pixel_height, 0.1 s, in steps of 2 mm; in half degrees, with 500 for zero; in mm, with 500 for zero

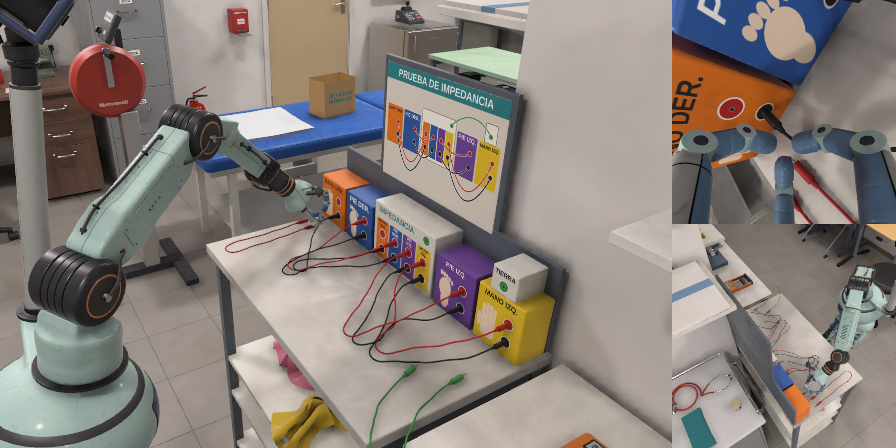R -33 760 1501, 62 71 34, -61 71 -36, 17, tips 0 -16 133, 14 8 133, -14 8 132. Camera 1677, 0 47 88, 100 -1 0

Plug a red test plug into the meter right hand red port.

R317212462500500500501t500500500i501501500m500500500
